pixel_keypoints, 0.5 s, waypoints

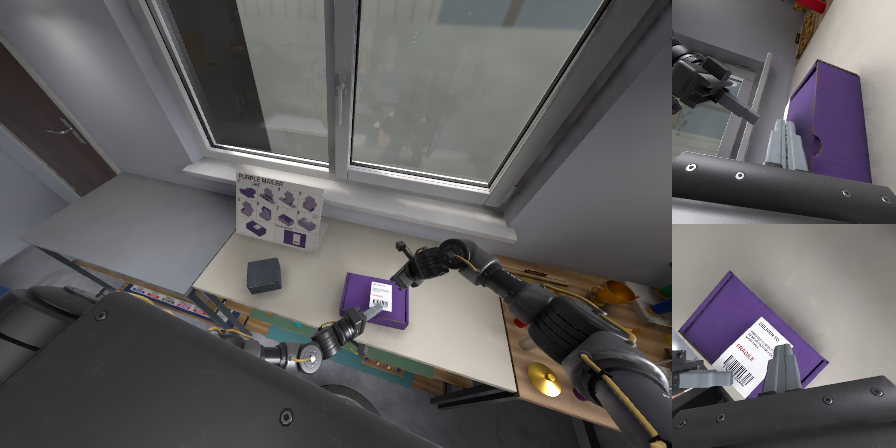R 206 194 792, -26 42 87, 73 -51 46, 0. L 145 289 767, 84 -34 41, -2 75 66, 0. Base. Camera 862, 0 -67 -75

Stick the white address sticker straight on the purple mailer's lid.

R560577562542592551547584556 L512654511540627506540625515 B500500500
